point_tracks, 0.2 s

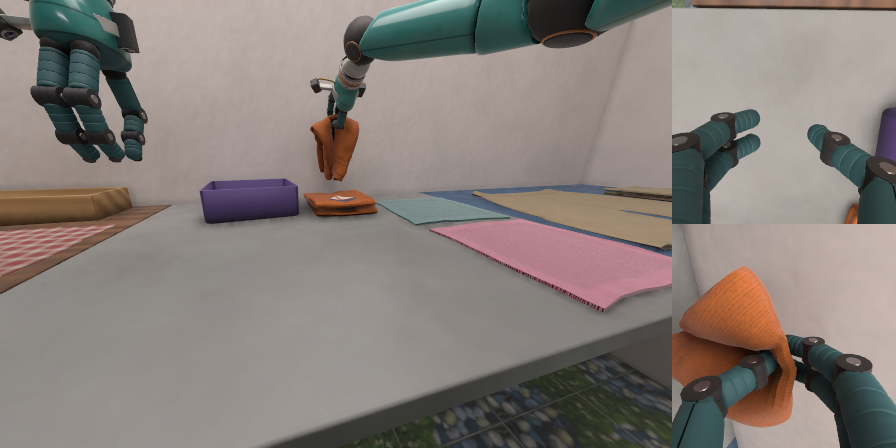R -5 -298 642, -23 17 96, -12 -98 15, 0, tips 0 -11 144, 12 5 147, -12 6 145. L -262 -92 269, 0 96 29, -23 -28 93, 39, tips 0 29 146, 12 -28 146, -12 -28 146. Base. Head -14 17. Camera 146, 0 -96 -30
0: (344.9, 87.2, 0.527)
1: (333.8, 122.0, 0.640)
2: (333.0, 115.6, 0.643)
3: (0.000, -0.011, 0.144)
4: (0.012, 0.005, 0.147)
5: (-0.012, 0.006, 0.145)
10: (84.3, 25.0, 0.234)
11: (132.0, 147.1, 0.296)
12: (98.3, 145.3, 0.241)
13: (0.000, 0.029, 0.146)
14: (0.012, -0.028, 0.146)
15: (-0.012, -0.028, 0.146)
base: (0.000, 0.000, 0.000)
head: (-0.250, 0.300)

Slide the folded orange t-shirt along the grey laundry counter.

0: (345.8, 87.2, 0.527)
1: (334.5, 122.0, 0.640)
2: (333.7, 115.6, 0.643)
3: (0.000, 0.016, 0.128)
4: (0.012, -0.018, 0.133)
5: (-0.012, -0.013, 0.135)
10: (84.5, 24.9, 0.234)
11: (132.2, 147.1, 0.297)
12: (98.5, 145.3, 0.241)
15: (-0.012, -0.027, 0.146)
